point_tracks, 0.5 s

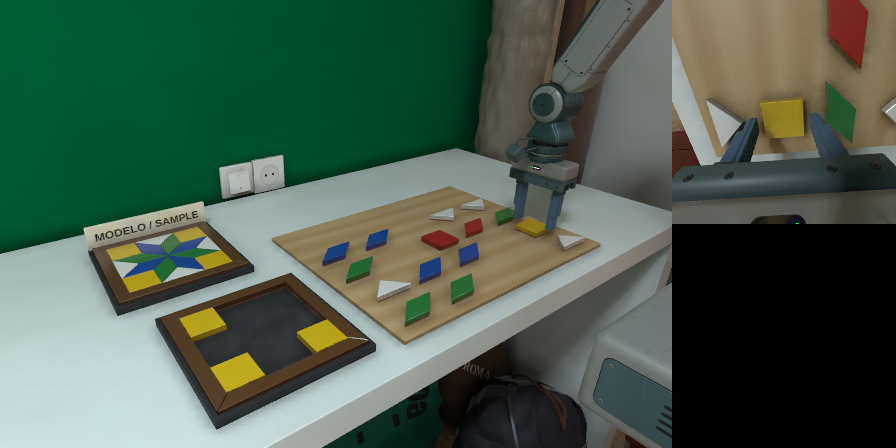R 391 -13 932, 1 91 42, -57 -34 75, 60. Base. Camera 418, 0 -91 -42
0: (544.4, 157.6, 0.882)
1: (552.1, 223.4, 0.902)
2: (516.2, 210.1, 0.962)
base: (0.000, 0.000, 0.000)

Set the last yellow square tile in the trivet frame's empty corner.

0: (543.6, 163.0, 0.885)
1: (549.7, 227.6, 0.909)
2: (517.2, 215.3, 0.963)
